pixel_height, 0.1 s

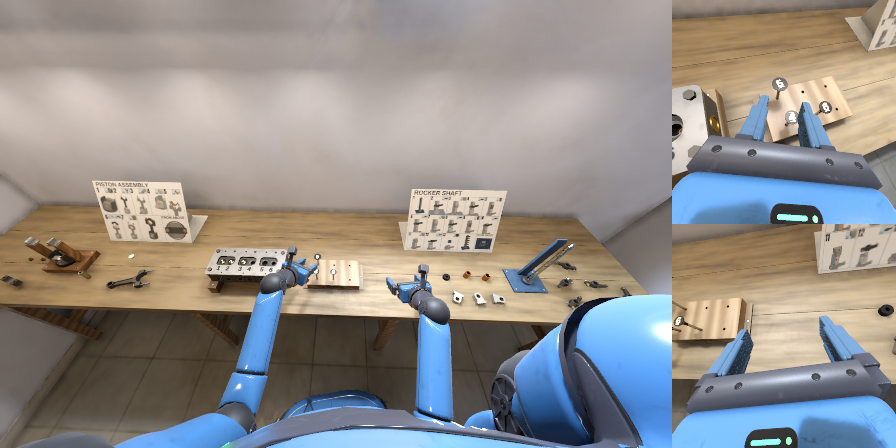R 241 738 392, -7 65 76, 100 0 10, 94. L -105 750 465, 36 61 70, 89 1 -46, 43. Base. Camera 906, 0 74 67, 100 0 0

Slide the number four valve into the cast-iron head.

R402279168 L314266138500504499500 B500500500
